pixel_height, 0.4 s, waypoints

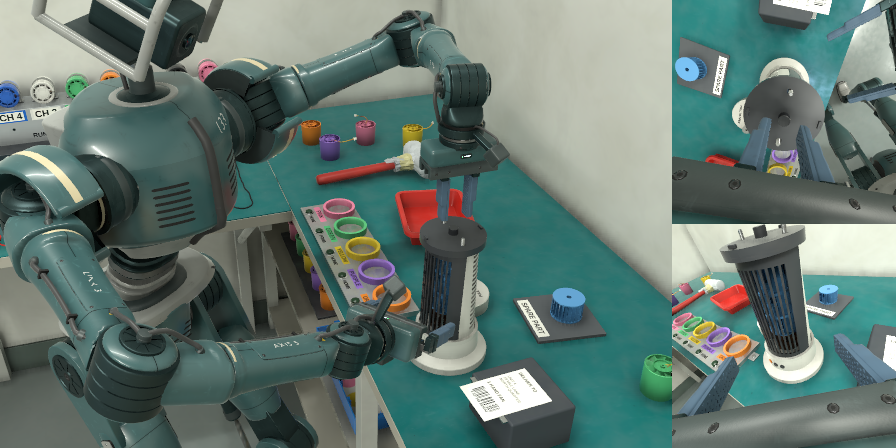R 108 721 911, 53 35 77, 83 -1 -56, 110. L 178 586 1011, 0 100 1, -96 0 -27, 31. Base. Camera 871, -1 52 86, 100 2 0

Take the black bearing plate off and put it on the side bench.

R413317150 L453225255500500500500 B500500500
